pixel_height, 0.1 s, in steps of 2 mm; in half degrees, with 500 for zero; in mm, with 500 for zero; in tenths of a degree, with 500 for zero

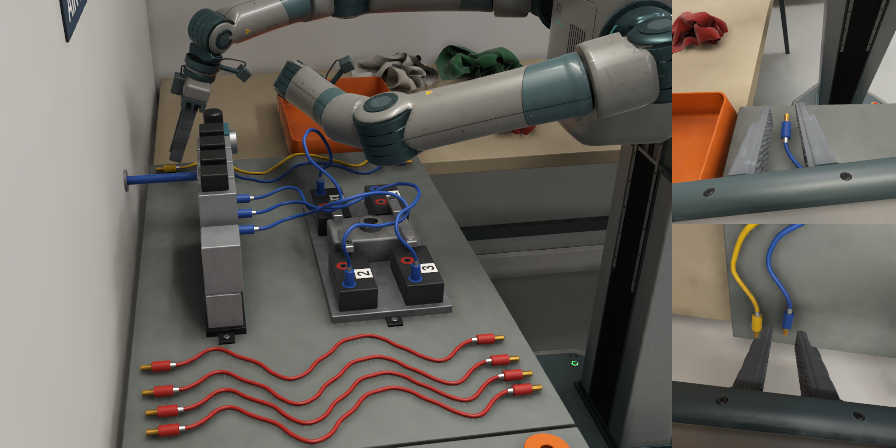R -324 681 1543, -34 94 -5, 15 0 -99, 29. L 124 682 1605, 78 57 24, 29 0 -96, 30. Base. Camera 1583, 0 48 88, 100 0 0

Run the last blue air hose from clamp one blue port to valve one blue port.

R176151451500500500500 L395139451 B500500500
